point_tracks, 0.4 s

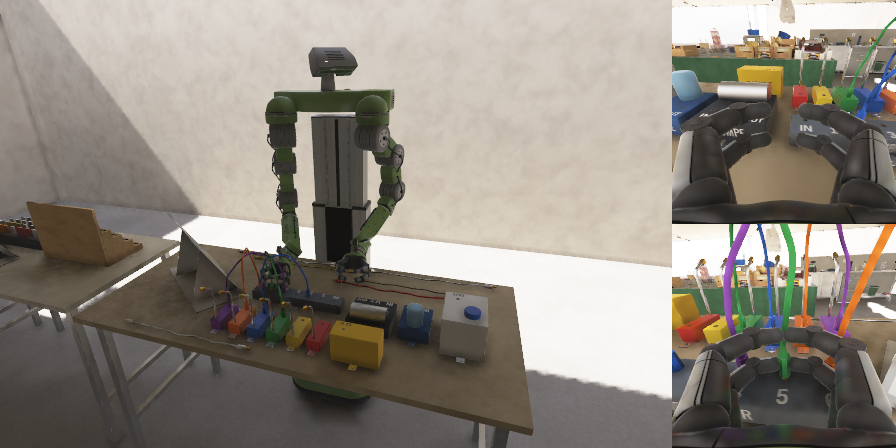R -247 223 1448, -22 42 -88, -98 -5 21, 0, tips 19 -7 128, 18 7 131, -18 11 130, -18 -12 130. L 52 197 1437, -22 45 -87, -97 -4 23, 26, tips 19 21 131, 18 -21 131, -18 -21 131, -18 22 131. Base. Camera 827, -3 -93 -38
0: (280.5, 265.6, 1.554)
1: (272.1, 282.2, 1.446)
2: (267.2, 281.8, 1.451)
3: (0.019, -0.007, 0.128)
4: (0.018, 0.007, 0.131)
5: (-0.018, 0.011, 0.130)
6: (-0.018, -0.012, 0.130)
10: (354.6, 258.6, 1.541)
11: (343.0, 275.1, 1.442)
12: (355.0, 276.0, 1.432)
13: (0.019, 0.021, 0.131)
14: (0.018, -0.021, 0.131)
15: (-0.018, -0.021, 0.131)
16: (-0.018, 0.022, 0.131)
base: (0.000, 0.000, 0.000)

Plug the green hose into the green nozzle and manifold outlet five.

0: (280.8, 268.3, 1.560)
1: (272.3, 285.0, 1.452)
2: (267.4, 284.5, 1.457)
3: (0.019, 0.009, 0.117)
4: (0.018, -0.021, 0.107)
5: (-0.018, -0.015, 0.109)
6: (-0.018, 0.016, 0.109)
10: (354.5, 258.7, 1.540)
11: (342.9, 275.2, 1.442)
12: (354.9, 276.1, 1.431)
15: (-0.018, -0.020, 0.131)
